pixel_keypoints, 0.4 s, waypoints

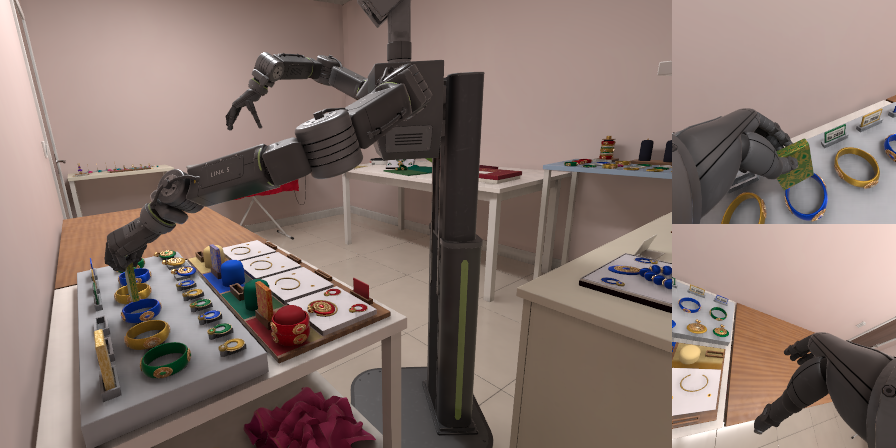R -297 -318 1216, 5 96 27, -100 4 3, 81, tips 13 -10 103, 18 89 104, 3 90 105, -11 90 102, -24 88 86. L -419 79 751, -28 77 57, 82 -12 56, 7, tips 13 -29 105, 19 -49 105, 5 -48 106, -8 -33 50, -18 -33 46. Base. Camera 378, -5 -96 -27

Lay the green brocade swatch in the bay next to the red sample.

R404295500 L348472592350536581341538588t501484494i500507498m499509496r500500499l500499498 B500500500
